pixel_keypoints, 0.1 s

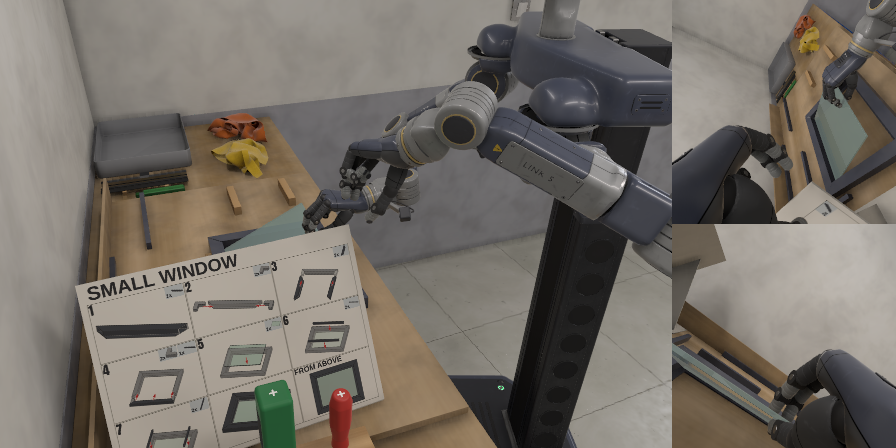R -51 22 1200, -65 73 18, -68 -47 -56, 1, tips 15 37 124, 23 53 124, 5 53 123, -10 42 56, -22 41 51. L 40 -33 863, -42 81 41, 45 57 -68, 49, tips 15 -15 124, 24 -78 125, 6 -79 125, -10 -40 66, -22 -39 59. Base. Camera 749, -1 -86 -51

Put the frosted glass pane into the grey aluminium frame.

R515463510482525508478521511t502521491i499495498m500494497r500500500l500500500 L559368500535485502515451498i500500500m500500500r500500500l500500500 B500500500
